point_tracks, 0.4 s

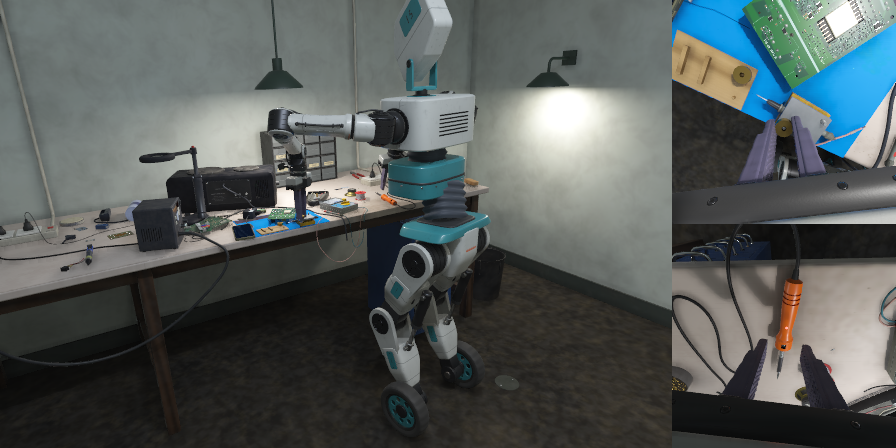R 243 -176 2070, -10 77 63, -94 14 -32, 46. L -140 -35 1796, 4 95 31, 42 -30 85, 22. Base. Camera 566, -4 -95 -31
0: (391.7, 163.2, 1.994)
1: (393.4, 184.4, 2.080)
2: (380.7, 186.0, 2.059)
10: (298.4, 185.3, 1.759)
11: (302.9, 212.8, 1.814)
12: (297.9, 215.7, 1.779)
base: (0.000, 0.000, 0.000)

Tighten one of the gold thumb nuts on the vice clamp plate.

0: (391.5, 163.3, 1.995)
1: (393.3, 184.5, 2.081)
2: (380.6, 186.2, 2.059)
10: (298.6, 187.0, 1.761)
11: (302.5, 215.2, 1.806)
12: (299.0, 216.5, 1.791)
